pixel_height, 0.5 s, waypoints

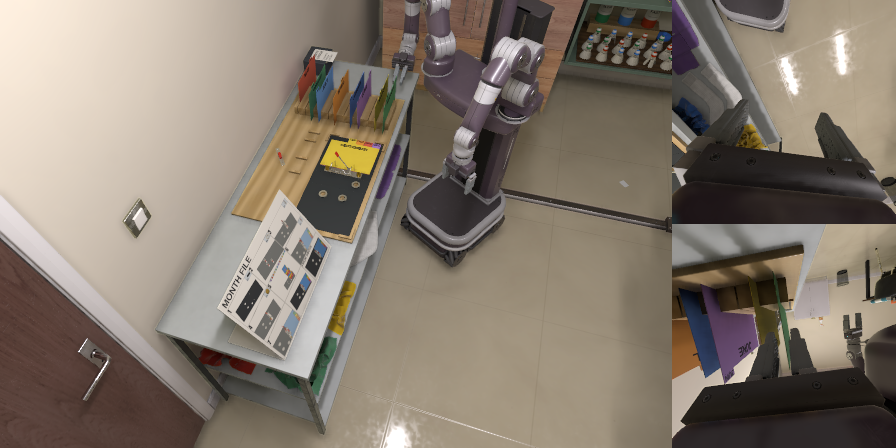R 182 1373 1735, -31 34 -89, 95 4 -32, 20. L 351 1368 1144, 0 100 0, 65 0 -76, 94. Base. Camera 1482, -5 81 58, 100 6 0

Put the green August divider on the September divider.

R396082101502501499500 L456181114 B500500500
